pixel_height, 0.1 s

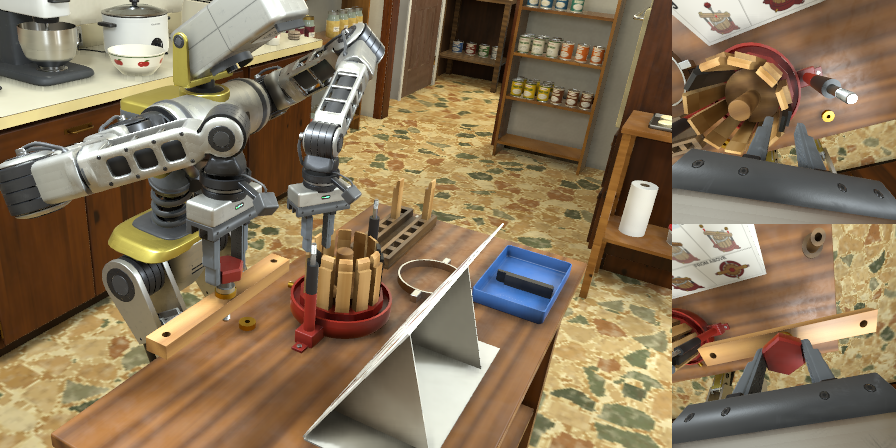R -128 485 832, 0 100 0, -50 0 -87, 48. L 3 587 1122, 0 100 0, -87 0 -49, 31. Base. Camera 764, 3 44 90, 100 -7 0

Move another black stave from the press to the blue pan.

R225266280500500500490 L315249161500499500500 B500500500
